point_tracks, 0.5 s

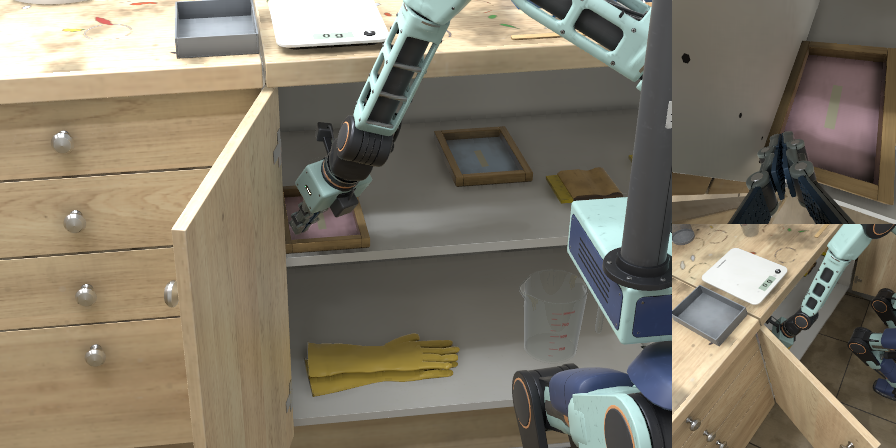R -58 -2 1869, -36 42 83, 81 -31 50, 0. Camera 966, -2 -87 -49
0: (325.4, 189.4, 1.769)
1: (295.3, 223.5, 1.864)
2: (305.3, 219.7, 1.874)

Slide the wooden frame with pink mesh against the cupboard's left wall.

0: (371.5, 175.7, 1.695)
1: (316.5, 212.6, 1.774)
2: (361.8, 195.7, 1.820)
